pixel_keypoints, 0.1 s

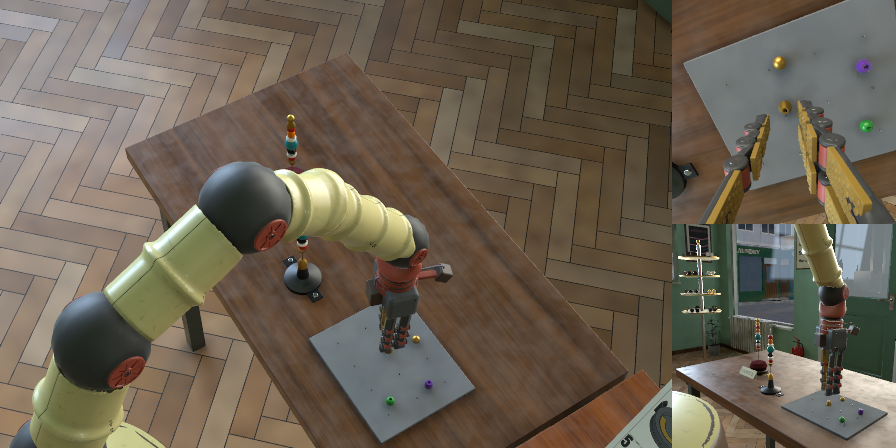R 93 190 1764, -3 59 81, 26 78 -56, 29. Camera 1602, 2 -59 -81

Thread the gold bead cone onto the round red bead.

R558608501548645500558679501
